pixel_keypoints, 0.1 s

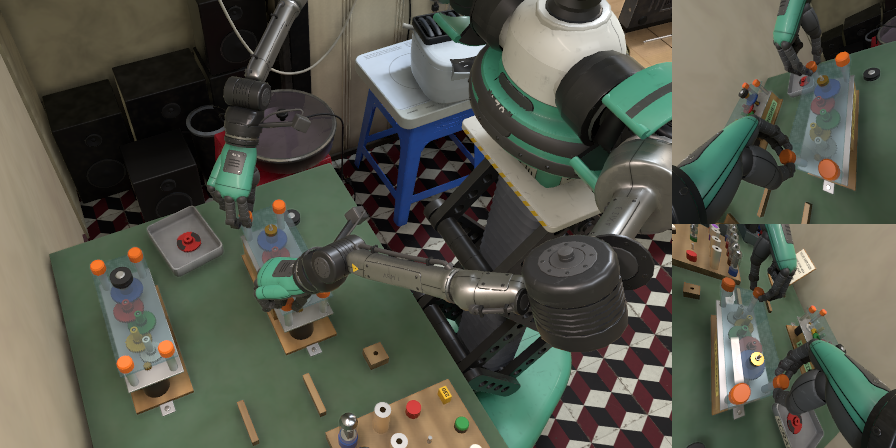R -164 -17 1232, 0 63 77, -27 74 -61, 16, tips 14 31 124, 24 61 126, 6 62 125, -9 40 59, -21 39 53. L -80 128 1114, 1 64 77, 91 31 -27, 15, tips 15 -33 124, 24 -63 126, 6 -62 125, -10 -40 57, -21 -41 52. Base. Camera 1085, 0 -63 -77

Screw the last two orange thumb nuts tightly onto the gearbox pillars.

R405416501414479496409490505t504507498i498493498m500493498r500501498l500500499 L446551500456620501447610500t500486495i499510497m499507497r499499499l500499499 B500500500
